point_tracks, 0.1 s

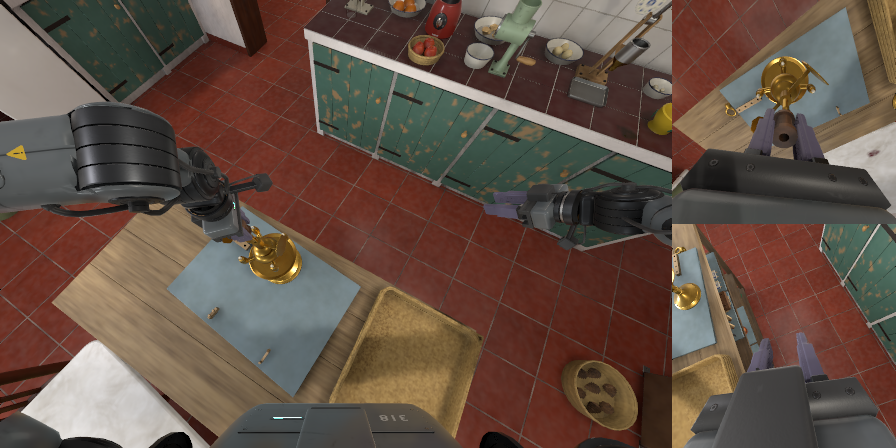R 403 -52 567, -46 -14 88, 70 -67 26, 36. L -204 12 492, 0 36 93, 27 90 -35, 28. Base. Head 0 69. Camera 852, 0 -36 -93
0: (557.3, 205.8, 0.462)
1: (488.5, 209.5, 0.560)
2: (500.0, 195.3, 0.574)
10: (214.8, 204.5, 0.380)
11: (243.3, 238.5, 0.483)
12: (240.6, 218.5, 0.500)
base: (0.000, 0.000, 0.000)
head: (-0.001, 1.199)

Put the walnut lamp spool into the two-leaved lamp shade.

0: (557.3, 205.8, 0.462)
1: (488.5, 209.5, 0.560)
2: (499.9, 195.3, 0.574)
10: (216.8, 205.4, 0.381)
11: (244.3, 233.2, 0.489)
12: (243.1, 224.9, 0.496)
head: (0.001, 1.198)
